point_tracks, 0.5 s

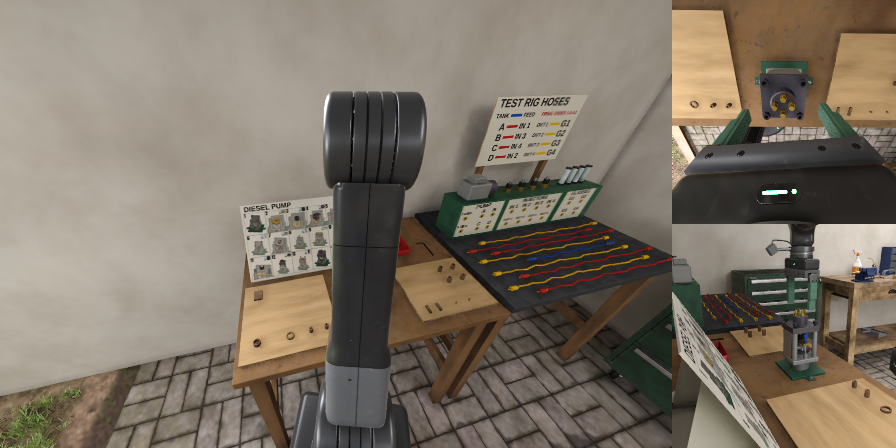R 122 102 738, 0 84 55, 94 -18 28, 99. Base. Camera 700, 0 -84 -55
0: (377.5, 223.6, 0.672)
1: (356.5, 259.6, 0.721)
2: (390.1, 251.3, 0.755)
base: (0.000, 0.000, 0.000)

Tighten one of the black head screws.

0: (383.4, 225.2, 0.664)
1: (377.0, 261.0, 0.715)
2: (380.6, 253.3, 0.745)
